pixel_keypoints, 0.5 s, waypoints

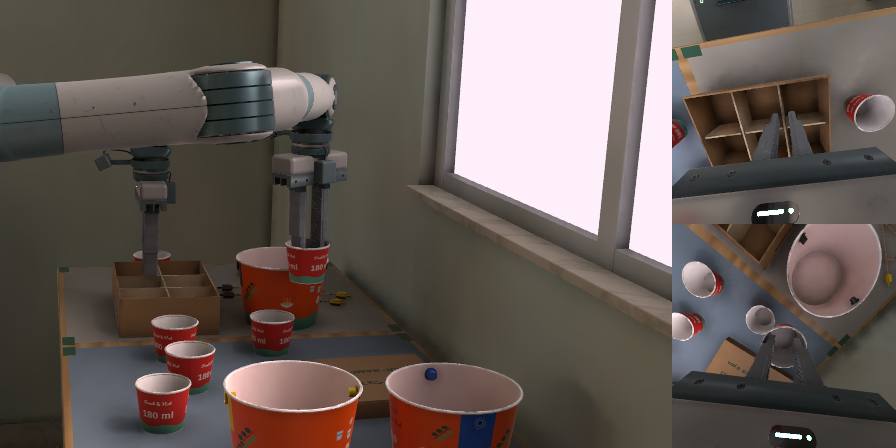R -47 47 1683, -3 98 21, 70 -13 70, 32. L -342 80 1873, -4 98 21, -26 -21 94, 18. Base. Camera 557, 5 -98 -21

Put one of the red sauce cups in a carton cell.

R386412514372520513397514515 L316386546315474545316481546 B500500500
